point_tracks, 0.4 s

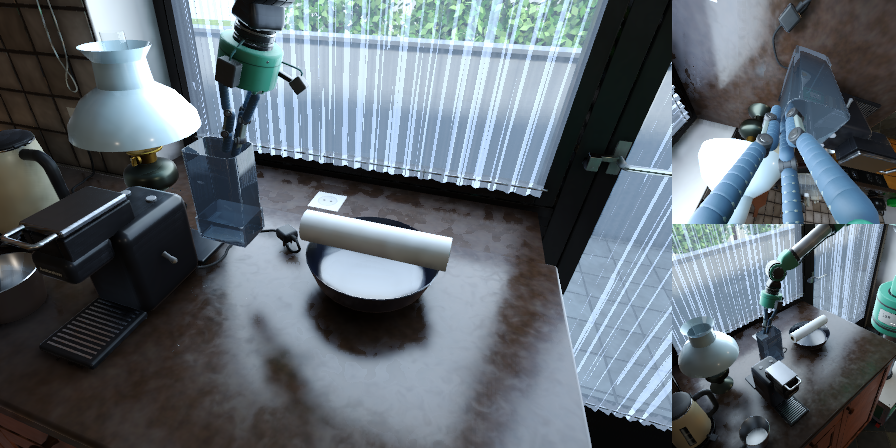R -195 -146 733, -33 72 62, 59 66 -46, 8. Camera 519, 1 -83 -55
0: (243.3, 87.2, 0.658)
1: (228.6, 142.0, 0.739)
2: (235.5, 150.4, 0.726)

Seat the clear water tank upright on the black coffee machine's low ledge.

0: (212.7, 100.8, 0.687)
1: (202.0, 153.2, 0.765)
2: (206.5, 159.2, 0.756)
